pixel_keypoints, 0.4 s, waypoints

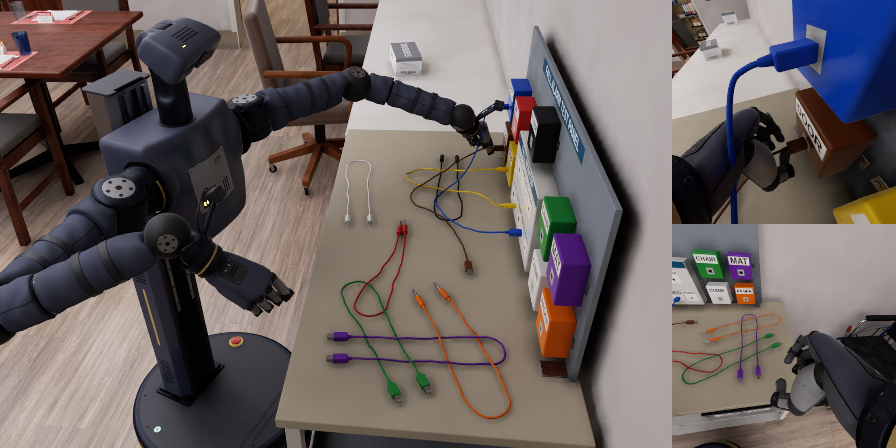R -113 124 1086, 30 46 84, 85 28 -45, 14, tips 18 26 107, 18 67 108, 6 43 75, -10 40 67, -21 39 59. L 476 -225 1860, 53 71 46, -10 60 -80, 6, tips 16 -32 106, 18 -63 107, 6 -43 71, -10 -41 62, -22 -40 56. Base. Camera 941, -4 -82 -57

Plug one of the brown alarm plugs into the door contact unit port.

R409562501427597502446607499t500500500i500500500m500500500r500500500l500500500 L636339498653390496653381500t502507501i499497500m499500503r500500503l500500502 B500500501
